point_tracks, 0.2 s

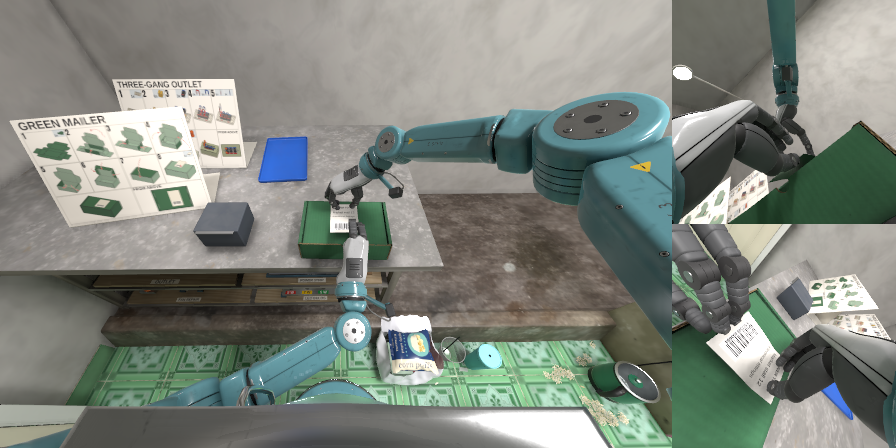R 24 -54 633, 1 50 87, -100 -1 2, 26, tips 15 26 124, 21 67 125, 4 68 125. L 48 20 552, 1 -48 88, -1 88 48, 16, tips 16 -31 124, 21 -62 125, 4 -62 125. Base. Head 0 50. Camera 1392, 0 -64 -77
0: (344.6, 174.7, 0.529)
1: (351.7, 203.8, 0.633)
2: (335.4, 203.7, 0.634)
3: (0.015, 0.026, 0.124)
4: (0.021, 0.067, 0.125)
5: (0.004, 0.068, 0.125)
10: (358.3, 261.9, 0.446)
11: (354.2, 237.4, 0.560)
12: (354.9, 224.9, 0.543)
13: (0.016, -0.031, 0.124)
14: (0.021, -0.062, 0.125)
15: (0.004, -0.062, 0.125)
base: (0.000, 0.000, 0.000)
head: (0.000, 0.879)

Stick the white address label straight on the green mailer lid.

0: (344.0, 177.5, 0.535)
1: (352.7, 205.8, 0.639)
2: (334.6, 205.8, 0.640)
4: (0.022, 0.078, 0.127)
10: (358.0, 263.5, 0.444)
11: (354.0, 238.6, 0.558)
12: (354.7, 226.3, 0.542)
